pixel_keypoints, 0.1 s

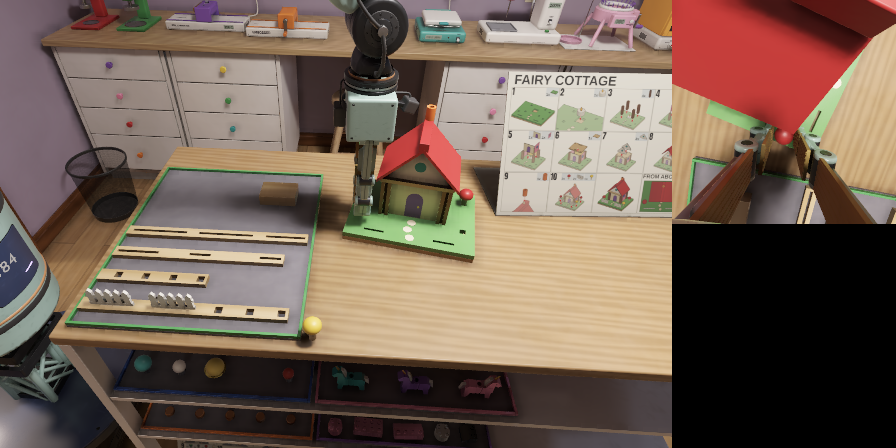R 53 -52 844, -2 75 66, 1 66 -75, 34. Camera 578, 2 -75 -66

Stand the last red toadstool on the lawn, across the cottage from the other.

R529386501524448504525475497
